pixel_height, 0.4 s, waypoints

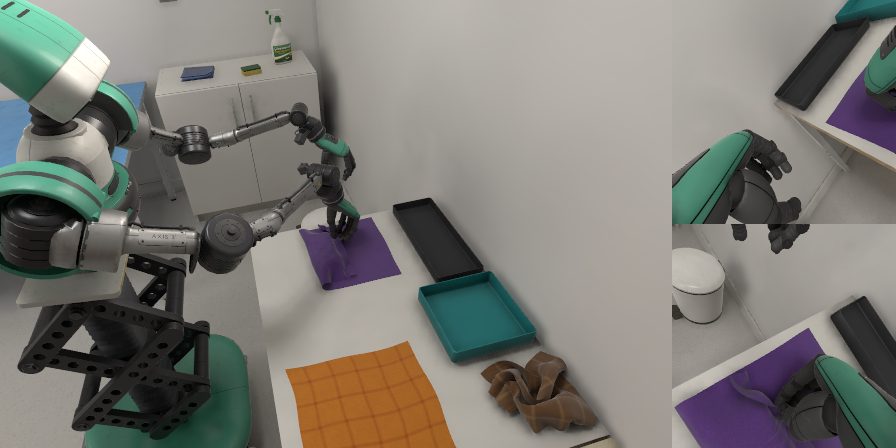R -46 777 921, -27 94 -22, 73 34 59, 0, tips 12 49 120, 19 55 125, 3 55 125, -12 49 122, -28 51 109. L -33 713 1128, -1 100 0, -99 0 11, 30, tips 15 -25 124, 21 -69 125, 4 -69 125, -12 -69 121, -28 -72 109. Base. Camera 802, -3 63 78, 100 5 0

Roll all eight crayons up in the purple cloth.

R336234021510500487500t506517491i501484493m501492496r500500500l500500500 L337175089t500500500i500501500m500500500r500500500l500500500 B500500500
